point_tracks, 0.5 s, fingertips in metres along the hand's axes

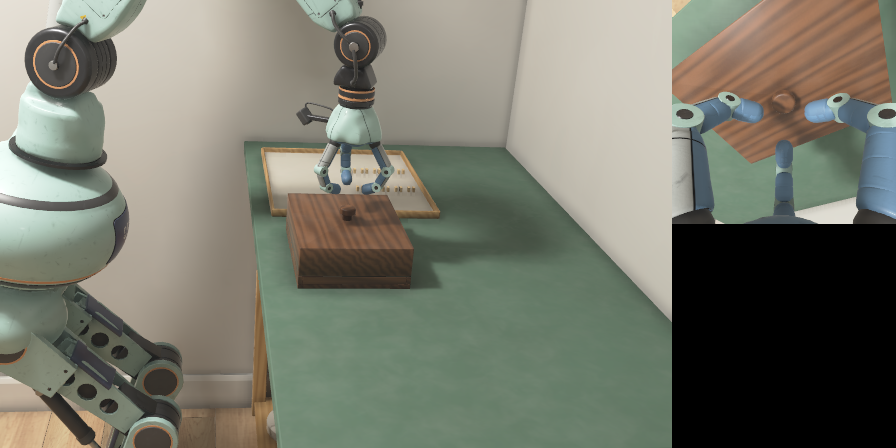R 23 -58 1539, -6 92 39, 79 -19 59, 42, tips 0 -29 133, 25 15 133, -25 15 133. Base. Camera 660, 7 -92 -38
0: (353.5, 120.6, 1.492)
1: (333.8, 192.1, 1.520)
2: (362.6, 185.9, 1.557)
3 thumb: (0.000, -0.029, 0.133)
4 index: (0.025, 0.015, 0.133)
5 middle: (-0.025, 0.015, 0.133)
base: (0.000, 0.000, 0.000)

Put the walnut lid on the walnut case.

0: (336.5, 68.6, 1.455)
1: (316.3, 142.9, 1.483)
2: (346.3, 137.7, 1.519)
3 thumb: (0.000, -0.030, 0.133)
4 index: (0.025, 0.014, 0.133)
